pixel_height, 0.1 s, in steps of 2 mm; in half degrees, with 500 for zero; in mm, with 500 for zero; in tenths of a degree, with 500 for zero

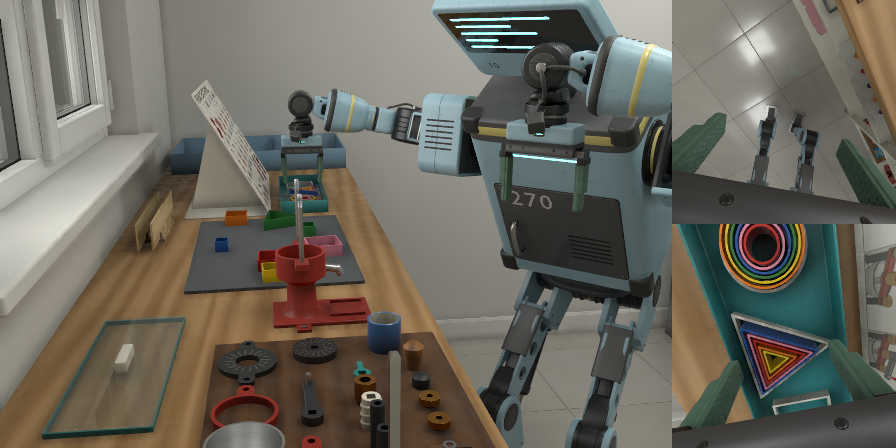R -103 417 1930, -1 100 0, -99 -1 -10, 85. L 325 277 1098, 0 100 0, -78 0 63, 110. Base. Camera 1328, -1 28 96, 100 2 0

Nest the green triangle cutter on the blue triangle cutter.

R302178459500489500516 L540197525 B500500500
